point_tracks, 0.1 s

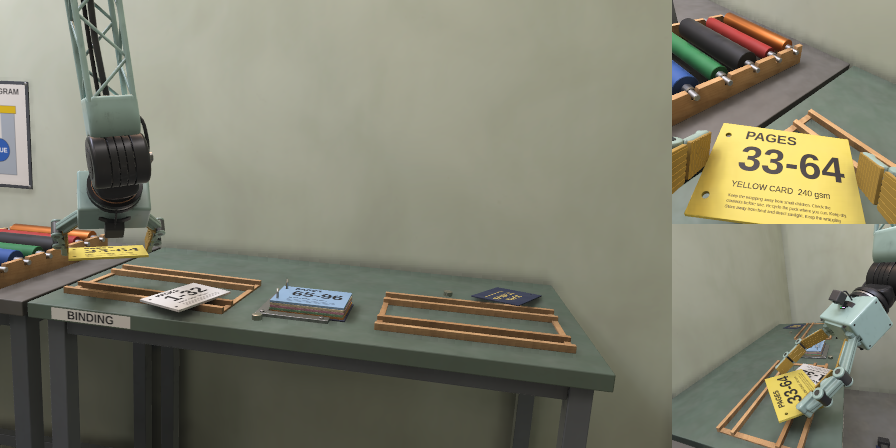R -479 45 1150, -39 44 81, 90 -2 44, 149. Base. Camera 369, 5 -98 -17
0: (110.1, 219.2, 1.052)
1: (62.2, 245.9, 1.113)
2: (149.1, 243.0, 1.187)
base: (0.000, 0.000, 0.000)

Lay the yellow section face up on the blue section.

0: (133.3, 220.1, 1.042)
1: (91.2, 245.9, 1.115)
2: (172.4, 244.0, 1.172)
